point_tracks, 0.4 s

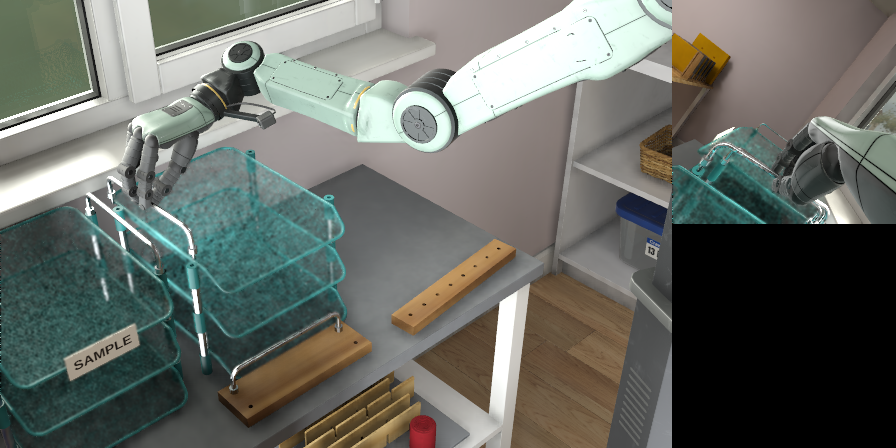R -293 -44 1400, -35 91 21, -66 -8 -75, 2, tips 19 44 149, 31 65 151, 8 67 150, -14 52 67. Base. Camera 1032, -3 -83 -56
0: (170.8, 122.4, 1.375)
1: (152.5, 195.2, 1.408)
2: (140.8, 193.7, 1.392)
3: (0.019, 0.044, 0.149)
4: (0.031, 0.065, 0.151)
5: (0.008, 0.067, 0.150)
6: (-0.014, 0.052, 0.067)
base: (0.000, 0.000, 0.000)

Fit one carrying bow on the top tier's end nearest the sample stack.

0: (174.6, 125.6, 1.379)
1: (153.3, 197.7, 1.409)
2: (142.7, 195.8, 1.395)
3: (0.021, 0.062, 0.143)
4: (0.029, 0.055, 0.147)
5: (0.007, 0.060, 0.147)
